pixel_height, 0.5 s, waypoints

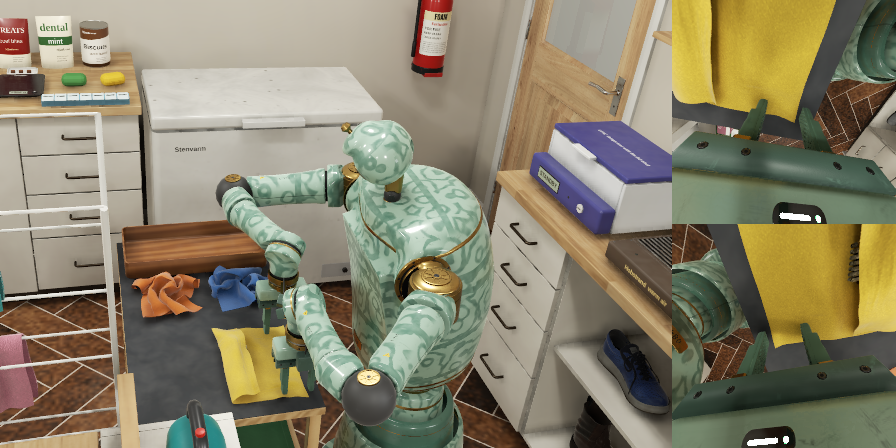R -40 1114 1432, -3 100 -1, -96 -3 -29, 46. L 13 1114 1238, -1 100 0, 96 1 28, 46. Base. Camera 1132, 4 50 87, 100 -8 0

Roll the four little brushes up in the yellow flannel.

R277328010 L296387010500500500500 B500500500
